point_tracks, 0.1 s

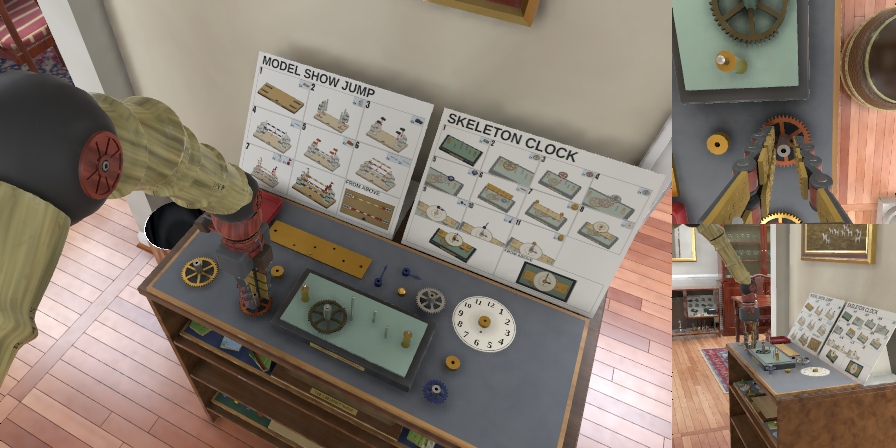R -155 133 982, -1 63 77, -45 69 -57, 20. Base. Camera 895, 1 -64 -77
0: (245.4, 256.4, 0.889)
1: (259.1, 285.1, 0.993)
2: (247.7, 301.3, 0.971)
base: (0.000, 0.000, 0.000)

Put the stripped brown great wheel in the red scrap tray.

0: (245.5, 256.4, 0.889)
1: (260.2, 283.5, 0.995)
2: (246.7, 302.7, 0.968)
